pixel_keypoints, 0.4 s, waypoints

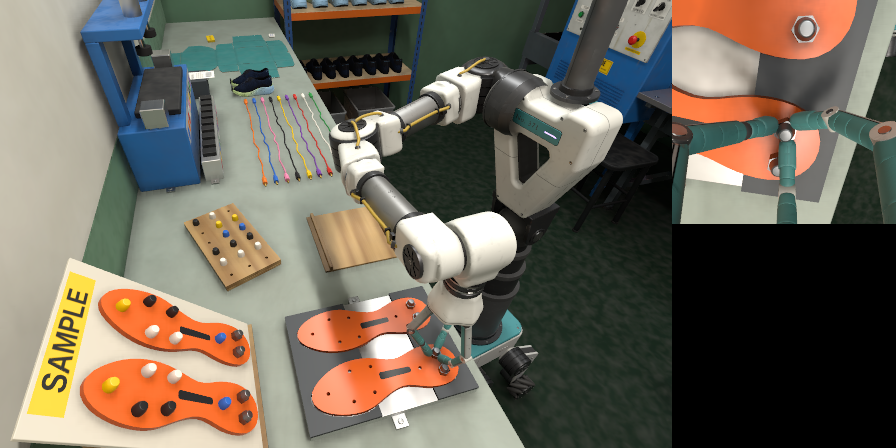R 188 241 711, -1 74 68, 100 6 -4, 12, tips 0 -12 199, 13 5 199, -8 8 199. Base. Camera 1529, 2 -74 -67

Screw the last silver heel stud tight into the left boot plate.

R612634501588688500608689501t501517494i470496488m516477489 B500500500
